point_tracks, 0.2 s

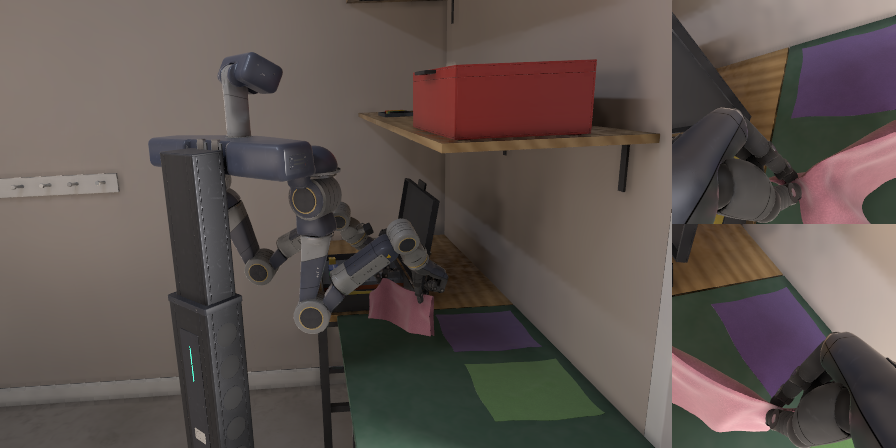R 239 198 1409, -5 93 37, 84 -17 52, 0, tips 15 35 125, 17 49 125, 6 44 68, -10 42 60, -22 40 55. L 139 164 1561, 12 99 11, -85 16 -50, 0, tips 15 -37 125, 17 -51 125, 6 -45 64, -10 -43 57, -22 -42 52. Base. Camera 721, -4 -97 -25
0: (428.2, 256.0, 1.364)
1: (420.4, 296.9, 1.404)
2: (425.9, 295.1, 1.414)
3: (0.015, 0.035, 0.125)
4: (0.017, 0.049, 0.125)
5: (0.006, 0.044, 0.068)
6: (-0.010, 0.042, 0.060)
7: (-0.022, 0.040, 0.055)
10: (376.6, 238.3, 1.549)
11: (378.5, 278.3, 1.556)
12: (383.9, 276.9, 1.566)
13: (0.015, -0.037, 0.125)
14: (0.017, -0.051, 0.125)
15: (0.006, -0.045, 0.064)
16: (-0.010, -0.043, 0.057)
17: (-0.022, -0.042, 0.052)
base: (0.000, 0.000, 0.000)

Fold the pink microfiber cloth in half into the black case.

0: (422.8, 250.8, 1.395)
1: (415.3, 291.3, 1.433)
2: (420.5, 289.5, 1.444)
3: (0.015, 0.044, 0.123)
4: (0.018, 0.043, 0.123)
6: (-0.010, 0.041, 0.059)
7: (-0.021, 0.040, 0.054)
10: (369.5, 234.8, 1.572)
11: (371.7, 274.3, 1.580)
12: (376.9, 272.8, 1.590)
13: (0.016, -0.047, 0.122)
14: (0.018, -0.042, 0.123)
15: (0.006, -0.045, 0.065)
16: (-0.010, -0.042, 0.056)
17: (-0.021, -0.042, 0.051)
